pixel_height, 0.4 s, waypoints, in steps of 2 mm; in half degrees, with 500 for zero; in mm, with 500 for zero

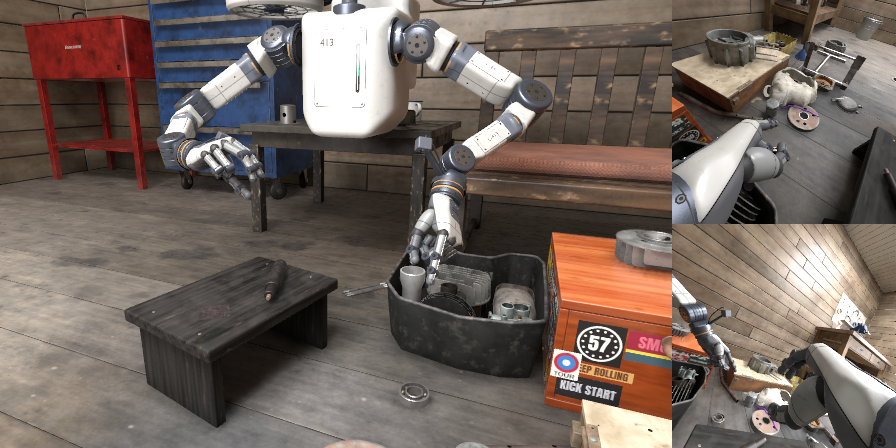R -158 157 801, 65 65 -38, 40 -73 -56, 44, tips 15 17 124, 24 76 125, 6 76 125, -10 40 66, -22 39 59. L 126 278 724, -68 73 -10, -36 -20 91, 0, tips 24 -69 107, 24 -127 113, 5 -40 64, -10 -38 58, -17 -28 72. Camera 497, 0 28 96, 100 0 0

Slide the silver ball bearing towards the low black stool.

R264216140489467552500t500500500i500501500m500501500r500500500l500500500 L397298074532494473501t500500500i500500500m500500500r500500500l500498494
